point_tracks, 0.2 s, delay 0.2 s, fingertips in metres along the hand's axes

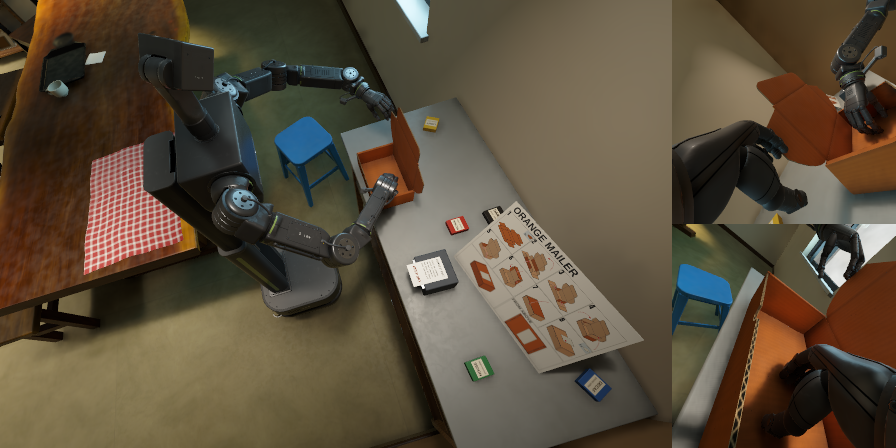R 197 -137 1269, 14 42 90, 20 -90 39, 47, tips 12 8 104, 17 68 105, 3 69 105, -11 71 102, -23 73 92. L 186 -422 1264, 54 68 49, -49 -22 85, 50, tips 12 -8 105, 17 -71 105, 4 -70 105, -10 -71 102, -23 -73 91. Base. Camera 1119, -14 -42 -89
0: (384.3, 171.7, 1.161)
1: (383.1, 195.9, 1.256)
2: (385.5, 181.4, 1.282)
3 thumb: (0.012, 0.008, 0.104)
4 index: (0.017, 0.068, 0.105)
5 middle: (0.003, 0.069, 0.105)
6 ring: (-0.011, 0.071, 0.102)
7 little: (-0.023, 0.073, 0.092)
10: (367.0, 89.8, 1.205)
11: (376.5, 117.2, 1.293)
12: (387.3, 116.1, 1.234)
13 thumb: (0.012, -0.008, 0.105)
14 index: (0.017, -0.071, 0.105)
15 middle: (0.004, -0.070, 0.105)
16 ring: (-0.010, -0.071, 0.102)
17 little: (-0.023, -0.073, 0.091)
base: (0.000, 0.000, 0.000)

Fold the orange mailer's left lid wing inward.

0: (384.2, 173.3, 1.170)
1: (382.9, 197.5, 1.264)
2: (385.3, 183.1, 1.291)
3 thumb: (0.013, 0.009, 0.104)
4 index: (0.017, 0.070, 0.106)
5 middle: (0.003, 0.070, 0.105)
7 little: (-0.023, 0.072, 0.092)
10: (370.6, 94.9, 1.225)
11: (383.8, 121.0, 1.302)
12: (394.8, 116.6, 1.240)
14 index: (0.017, -0.070, 0.105)
15 middle: (0.004, -0.071, 0.105)
17 little: (-0.023, -0.072, 0.091)
